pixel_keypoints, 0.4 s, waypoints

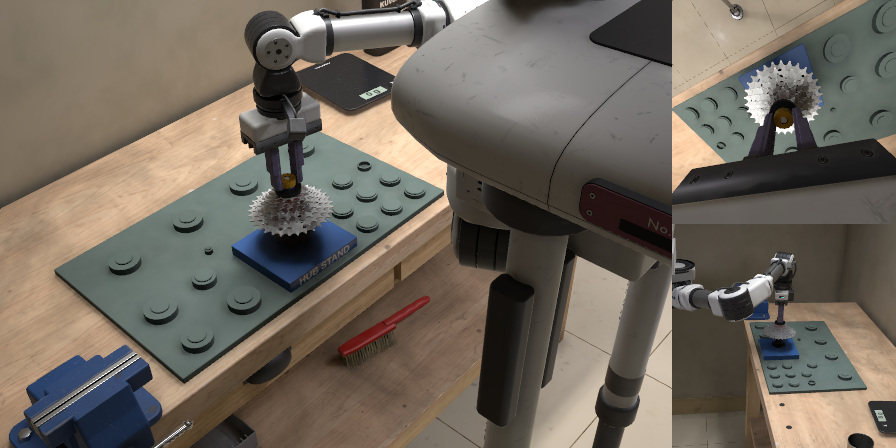R -75 -71 1202, 5 79 61, -83 37 -41, 25. Base. Camera 840, -6 -79 -62

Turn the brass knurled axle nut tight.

R443326499458432489441428510 B500500500
